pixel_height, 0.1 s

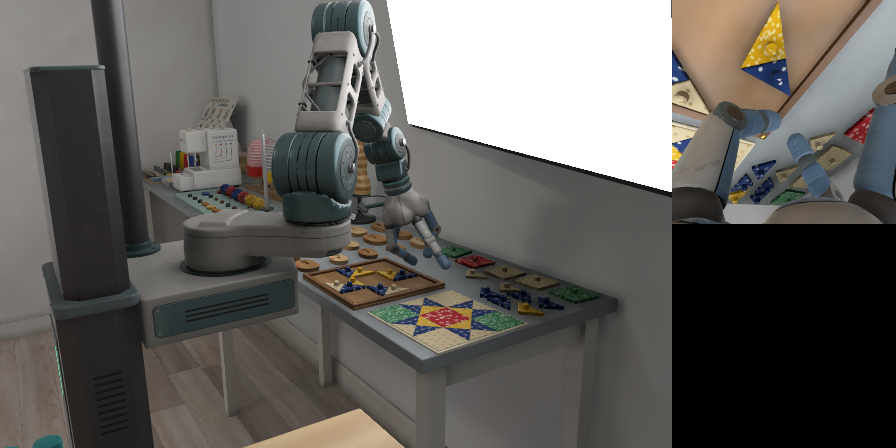R 174 399 1285, 29 95 10, 90 -31 32, 17, tips 0 -18 157, 124 0 138, 0 18 157, -124 0 138. Base. Camera 465, -1 24 97, 100 3 0

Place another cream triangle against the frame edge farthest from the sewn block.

R444251067504506489500i500500500m500500500r500500500 B500500500
